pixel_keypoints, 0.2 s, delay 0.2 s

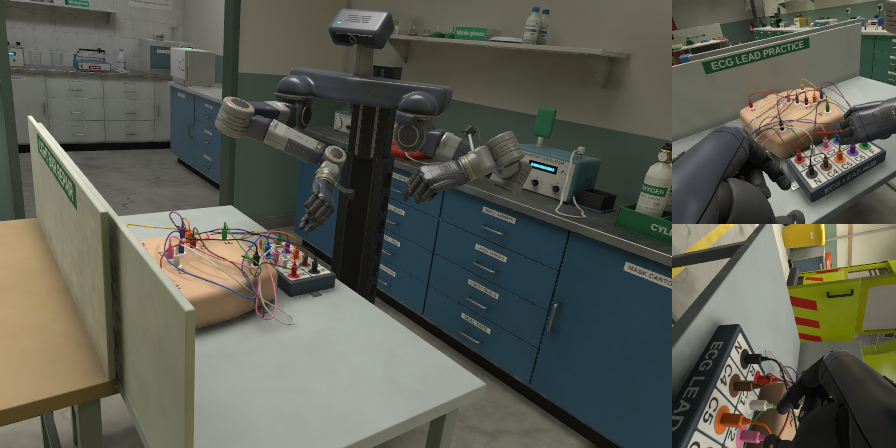R -81 9 1385, -64 76 -14, 45 22 -86, 10, tips 15 29 124, 15 65 126, 6 43 73, -10 41 64, -22 39 58. L 187 -63 1256, -46 64 62, 86 14 49, 11, tips 15 -29 124, 15 -65 126, 7 -43 74, -10 -41 66, -22 -39 59. Base. Camera 590, 10 -94 -33

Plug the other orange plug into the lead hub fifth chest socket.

R479381478459441494463444488t500500500i501499500m500500501r500500502l501500502 L604408500582461501570458499t500500500i499500500m500500500r500500500l501500500 B500500500
